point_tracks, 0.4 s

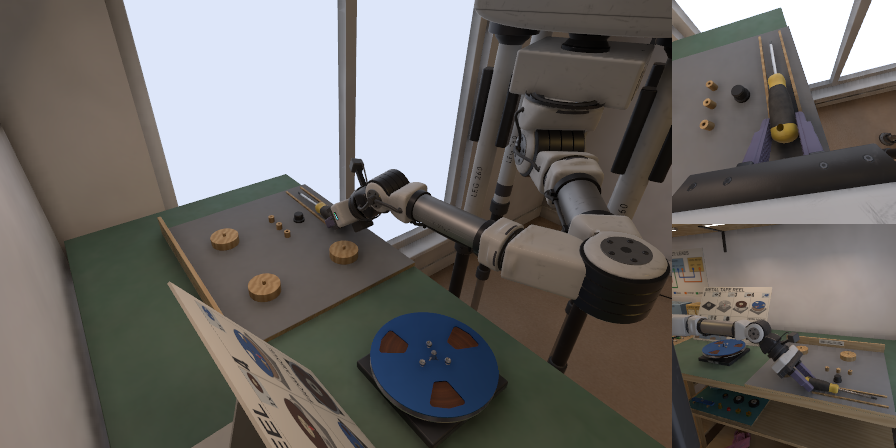R 4 -10 919, -41 22 89, 83 -32 46, 33. Camera 520, -1 -84 -55
0: (360.8, 205.1, 0.813)
1: (327.1, 222.4, 0.907)
2: (346.1, 215.3, 0.932)

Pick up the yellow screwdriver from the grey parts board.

0: (360.5, 202.8, 0.810)
1: (327.2, 220.5, 0.905)
2: (346.0, 213.5, 0.929)
